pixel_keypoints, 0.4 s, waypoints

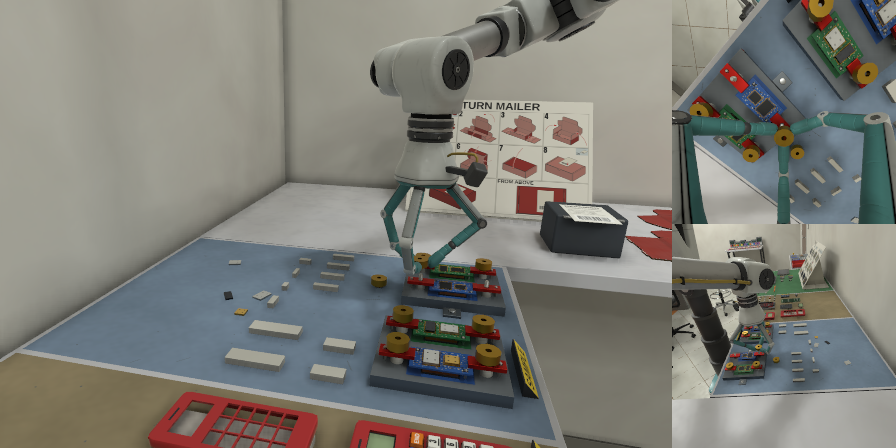R 120 83 652, -2 96 29, -100 1 -8, 19, tips 0 -16 166, 14 8 167, -14 8 167. Base. Camera 298, 2 -95 -30

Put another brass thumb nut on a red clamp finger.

R589467502591585501575586502t500504498i494497497m508496496 B501501500
